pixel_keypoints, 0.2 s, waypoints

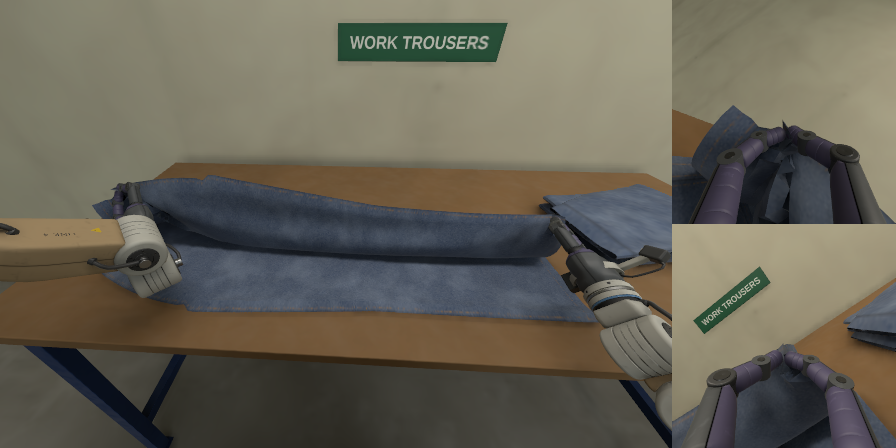R 433 1 530, 10 -69 72, 80 49 36, 0, tips 0 -9 143, 0 7 143. L -459 -67 581, -62 -64 46, 57 -76 -30, 0, tips 0 10 145, 0 -6 144. Base. Head 3 35. Camera 1238, 0 -81 -58

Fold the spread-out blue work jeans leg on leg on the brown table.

R758578497719500500724507500t500526484i500463473 L299511496286451501283463501t500469480i500538470 B500500500 E500500
